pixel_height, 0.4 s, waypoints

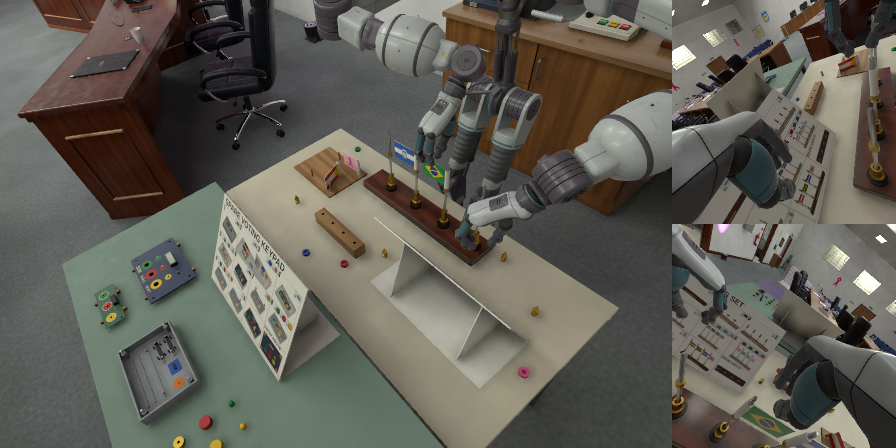R 176 716 888, -7 100 -2, -80 -7 -59, 16, tips 21 40 153, 34 76 155, 9 76 154. L 252 778 617, -1 100 0, 99 1 -13, 26, tips 21 -35 153, 34 -81 155, 9 -81 154. Base. Camera 1017, -10 73 68, 99 14 0

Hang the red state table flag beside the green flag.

R385172269501449498501t500500500i500499500m500499500 L481239240500500500500t500500500i500500500m500500500 B500500500
